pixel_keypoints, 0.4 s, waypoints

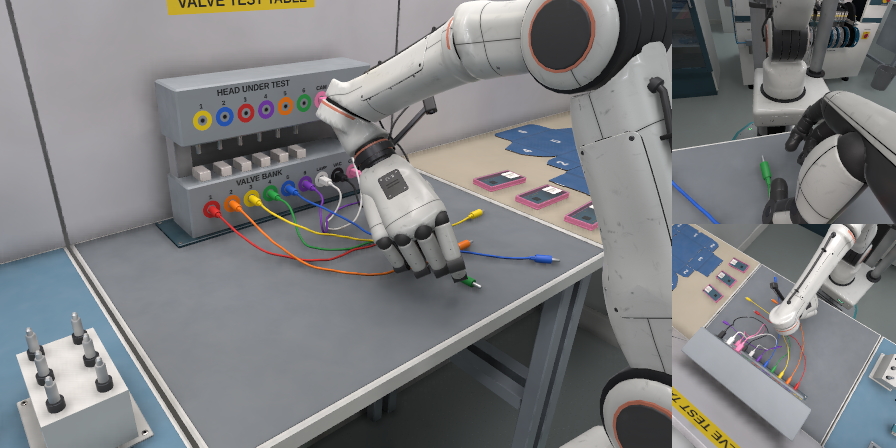R 179 65 822, 49 75 44, 12 45 -89, 26, tips 23 33 155, 24 99 156, 9 62 106, -14 57 94, -30 55 85. Base. Camera 1312, 1 -89 -45

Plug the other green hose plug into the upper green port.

R598497518624571519634597514t500500500i500500500m500500500r500500500l500500500 B500500500
